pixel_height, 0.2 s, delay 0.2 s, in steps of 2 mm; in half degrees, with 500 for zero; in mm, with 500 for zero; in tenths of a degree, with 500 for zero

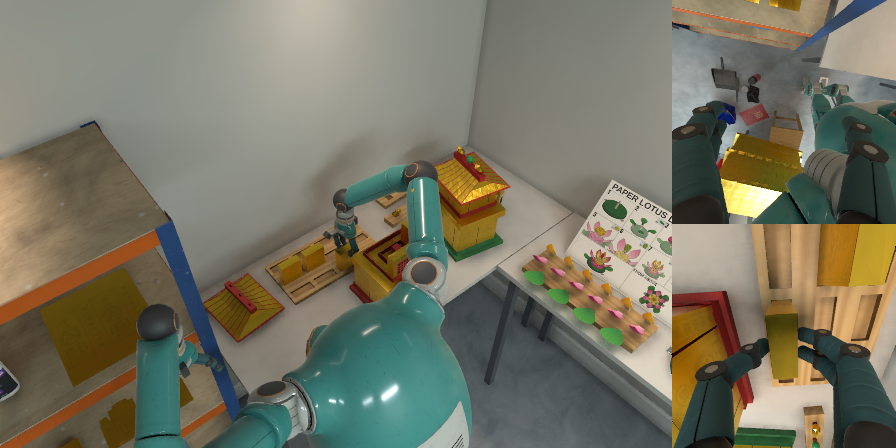R -40 1439 1310, -1 100 2, -59 -2 81, 27, tips 0 -23 145, 12 21 147, -12 21 146. L -366 1068 593, 0 100 0, 73 0 68, 126, tips 0 75 145, 12 -74 147, -12 -74 147. Base. Camera 2268, -4 71 71, 100 5 0

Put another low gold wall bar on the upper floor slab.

R345243429499499501483t500508497i500494498m500495498 L188387600 B500500500
